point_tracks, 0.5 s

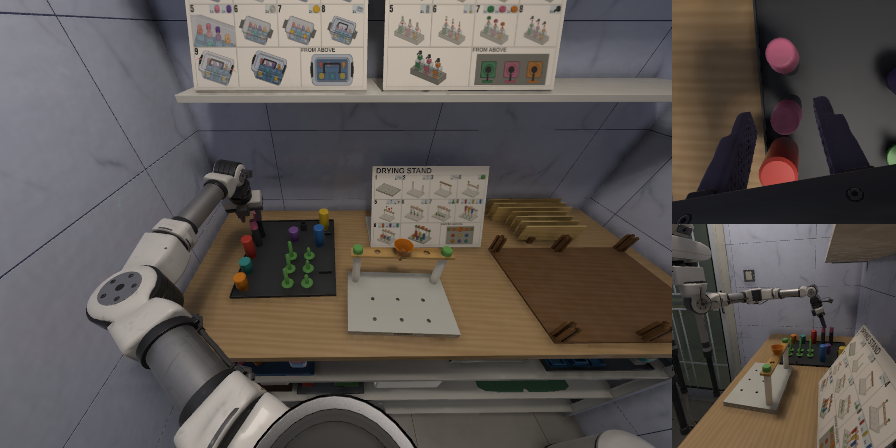R -295 -22 802, -6 50 86, 98 -11 14, 44. Base. Camera 639, 0 -76 -65
0: (240.4, 196.0, 0.698)
1: (240.8, 217.6, 0.797)
2: (259.9, 215.7, 0.806)
base: (0.000, 0.000, 0.000)

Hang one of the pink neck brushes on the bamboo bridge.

0: (242.4, 202.8, 0.714)
1: (242.6, 223.2, 0.813)
2: (261.3, 221.2, 0.822)
